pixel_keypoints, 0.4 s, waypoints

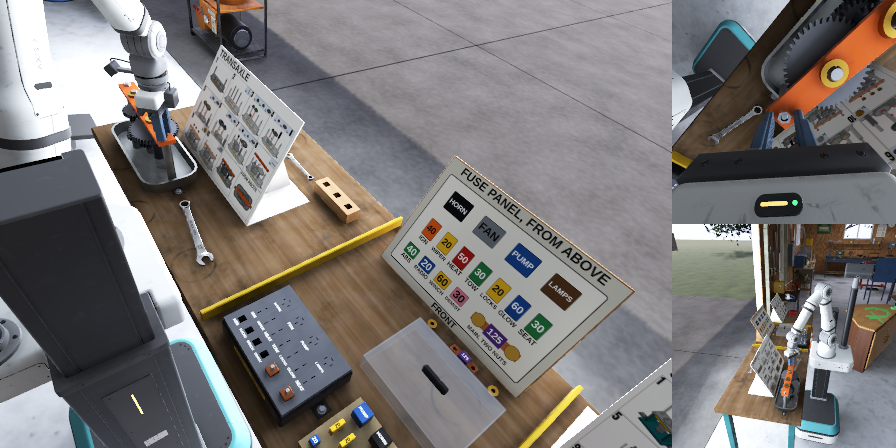R -414 -221 987, -12 69 72, 5 -72 70, 26. Base. Camera 774, 13 -69 -71

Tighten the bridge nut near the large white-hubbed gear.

R318292501334368508322355493 B500500500
